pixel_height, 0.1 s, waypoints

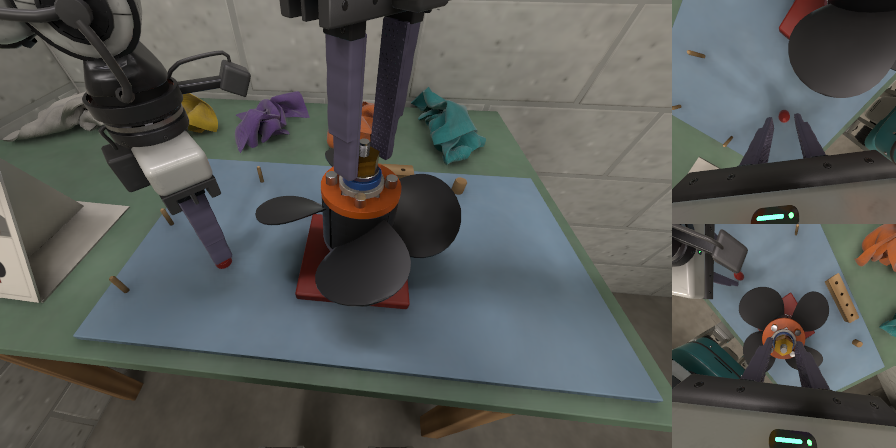R 29 158 237, 0 100 0, 74 0 67, 42. L -168 293 232, 0 100 0, 63 0 -78, 39. Base. Head 0 48. Camera 354, 0 74 67, 100 0 0

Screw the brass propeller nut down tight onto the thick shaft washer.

R363153197500500500460 L212240062499500499500 B500500500 E496496
